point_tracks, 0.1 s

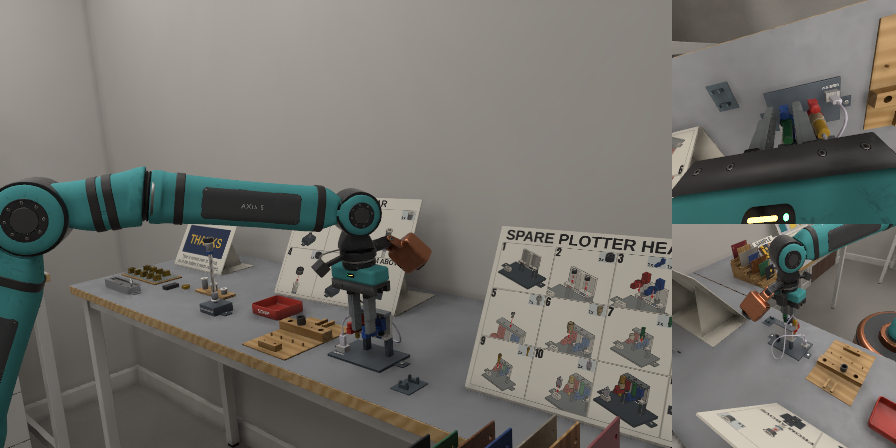R 53 196 1153, 8 98 19, -70 -8 71, 24. Camera 491, -8 -98 -18
0: (358.0, 264.5, 1.131)
1: (371.0, 326.6, 1.137)
2: (354.2, 322.0, 1.169)

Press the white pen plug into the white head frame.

0: (358.1, 262.3, 1.129)
1: (371.0, 324.5, 1.136)
2: (354.2, 320.0, 1.167)
